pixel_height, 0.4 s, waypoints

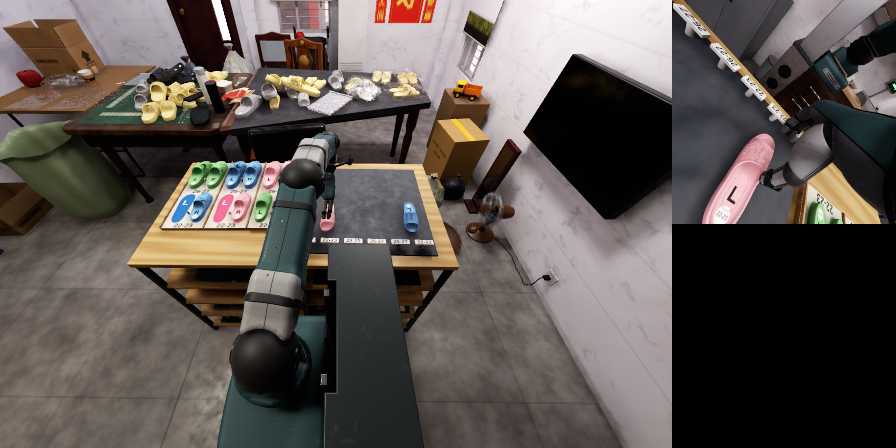R -33 658 631, -10 99 -3, -2 -3 -100, 67, tips 15 5 124, 21 87 125, 4 88 125. Base. Head -90 50. Camera 746, 0 77 64, 100 0 0

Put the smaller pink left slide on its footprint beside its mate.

R327216039500500500499t500500500m500500500 B500500500
